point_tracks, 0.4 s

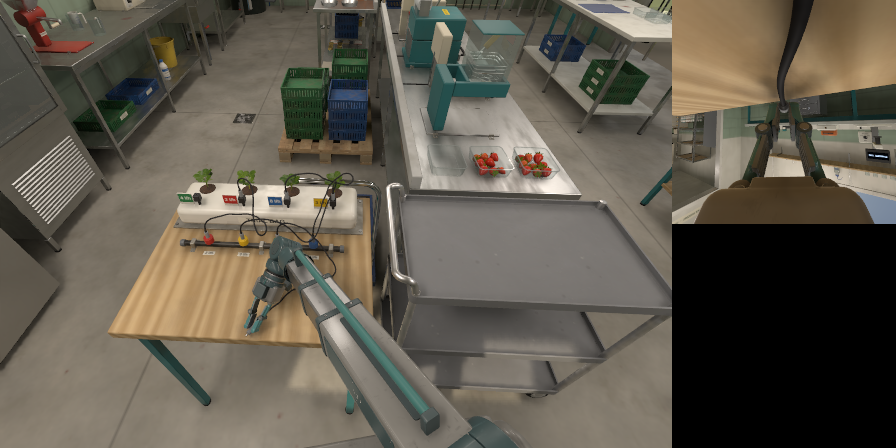R -233 283 916, -41 91 2, 85 39 -37, 12. Base. Camera 882, 0 -70 -72
0: (269.2, 285.0, 0.914)
1: (247.6, 321.1, 0.922)
2: (256.1, 326.8, 0.910)
base: (0.000, 0.000, 0.000)

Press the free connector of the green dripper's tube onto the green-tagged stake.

0: (263.9, 257.9, 0.861)
1: (246.7, 296.6, 0.883)
2: (252.4, 300.1, 0.876)
